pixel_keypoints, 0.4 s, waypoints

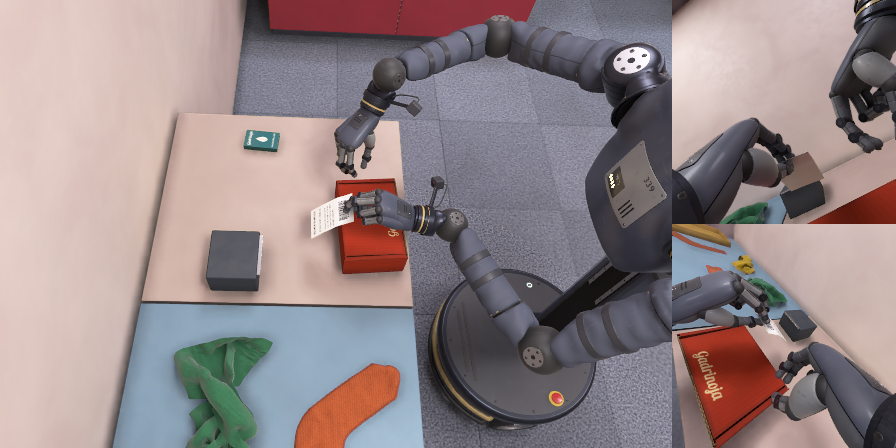R 51 -133 1233, 4 69 73, -78 47 -40, 20, tips 15 29 124, 24 64 125, 6 64 125, -10 40 66, -22 39 60. L 32 -36 1145, -90 10 43, 43 43 79, 0, tips 15 -40 124, 24 -51 125, 6 -53 124, -10 -41 58, -21 -41 52. Base. Camera 1134, 6 -50 -86

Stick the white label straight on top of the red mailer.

R520352500528408501513421499t500500500i500500500m500500500r500500500l500500500 L598446522548461520545455520t501495498i499504499m500502499r500500500l501500500 B500500500
